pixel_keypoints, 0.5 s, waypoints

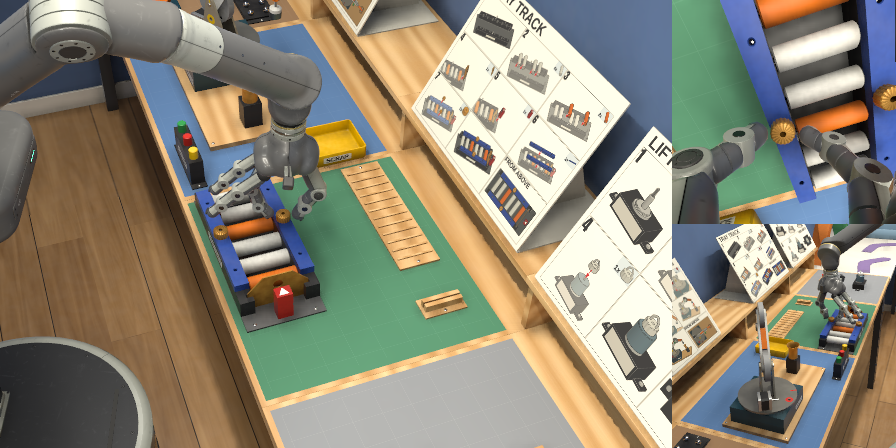R -96 -28 1728, -9 73 68, -100 -5 -7, 32, tips 0 -29 176, 30 124 157, 0 26 178, -30 124 157. Base. Camera 1238, 1 -73 -68

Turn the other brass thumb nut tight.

R450398500453476500439474501t500506500i500499501m500492500r500500501 B500500500
